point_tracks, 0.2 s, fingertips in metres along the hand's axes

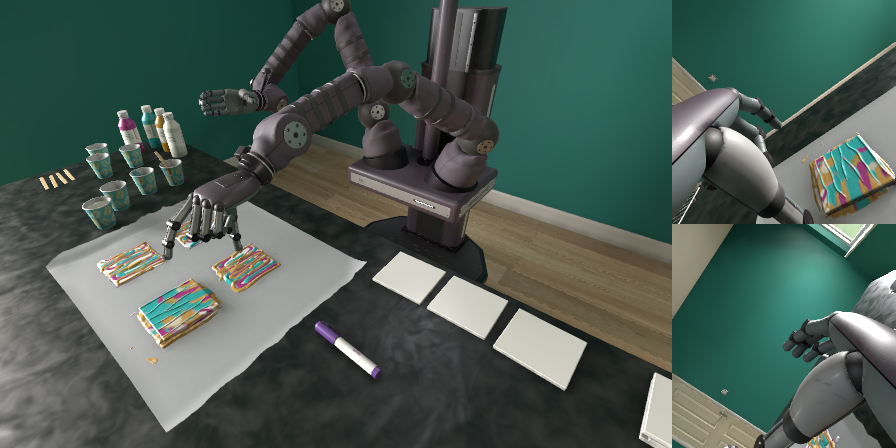R -302 -349 989, 7 43 -90, -100 -3 -9, 114, tips 15 -24 137, 21 109 141, 4 109 141, -13 110 136, -28 111 118. L -229 44 621, -27 93 25, 62 -3 78, 82, tips 15 24 137, 15 -110 140, 7 -35 80, -9 -32 70, -22 -32 62. Camera 502, -3 -82 -57
0: (235.6, 94.8, 1.097)
1: (252.0, 100.3, 0.995)
2: (203.2, 97.5, 0.983)
3 thumb: (0.015, -0.024, 0.137)
4 index: (0.021, 0.109, 0.141)
5 middle: (0.004, 0.109, 0.141)
6 ring: (-0.013, 0.110, 0.136)
7 little: (-0.028, 0.111, 0.118)
10: (217.9, 182.7, 0.591)
11: (229.9, 245.5, 0.660)
12: (177.4, 250.5, 0.581)
13 thumb: (0.015, 0.024, 0.137)
14 index: (0.015, -0.110, 0.140)
15 middle: (0.007, -0.035, 0.080)
16 ring: (-0.009, -0.032, 0.070)
17 little: (-0.022, -0.032, 0.062)

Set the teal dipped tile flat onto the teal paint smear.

done
